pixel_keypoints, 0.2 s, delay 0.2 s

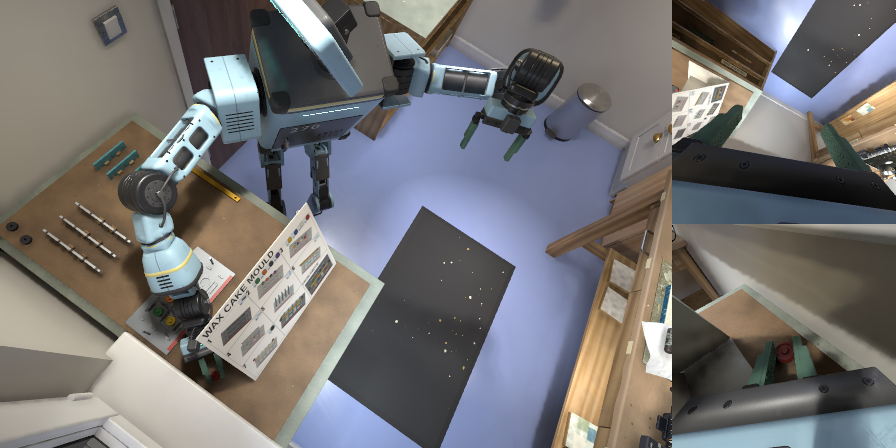R -326 407 974, 22 96 19, -90 28 -34, 24. L 386 -191 927, -23 67 71, 97 25 8, 110. Base. Camera 1974, 18 -39 -90

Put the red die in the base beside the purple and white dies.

R358656495378710494366719498 L675325500 B500500500
